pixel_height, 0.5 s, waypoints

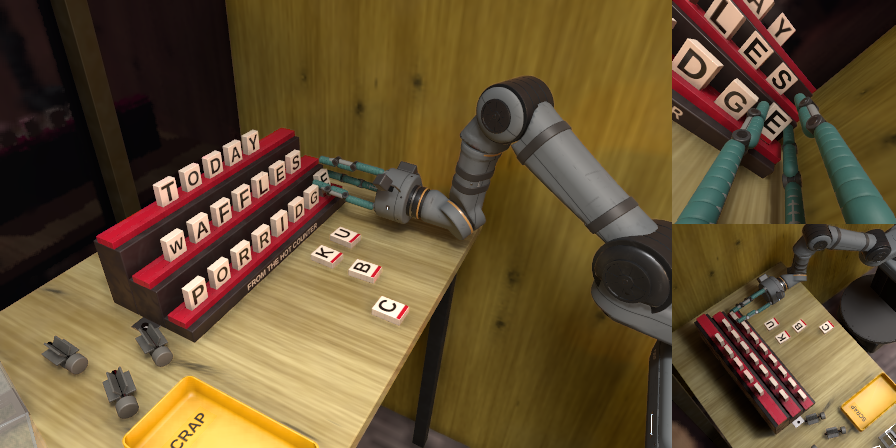R -21 487 924, -87 -4 50, 3 -100 -2, 43. Base. Camera 571, 0 55 83, 100 0 0

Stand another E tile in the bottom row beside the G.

R328178073500500500498 B500500500
